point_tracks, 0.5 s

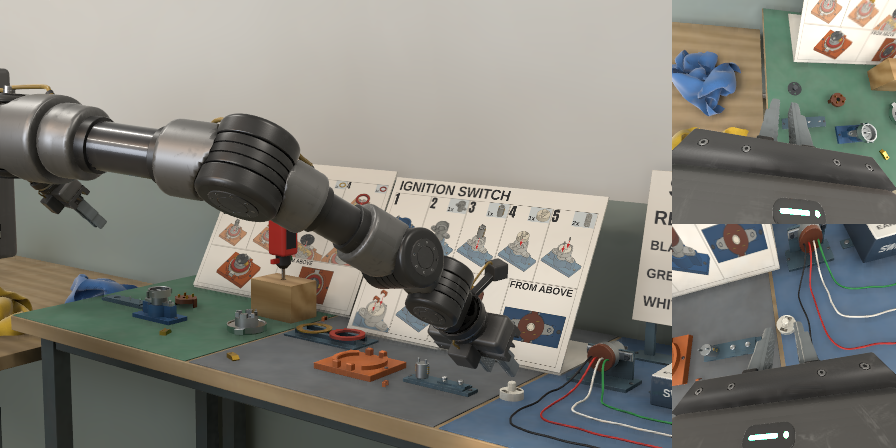R 231 199 1488, 47 55 69, 78 10 -62, 28. L -480 -6 2108, 57 62 54, 61 13 -78, 14. Base. Camera 491, 1 -99 -16
0: (465.3, 322.8, 1.405)
1: (483.7, 360.4, 1.502)
2: (513.1, 366.6, 1.473)
10: (53.5, 181.5, 2.042)
11: (99.6, 220.9, 2.094)
12: (92.4, 218.7, 2.121)
base: (0.000, 0.000, 0.000)

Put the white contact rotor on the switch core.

0: (479.2, 330.6, 1.435)
1: (496.5, 366.7, 1.533)
2: (525.6, 372.7, 1.503)
10: (53.4, 181.9, 2.042)
11: (99.6, 221.3, 2.094)
12: (92.3, 219.1, 2.121)
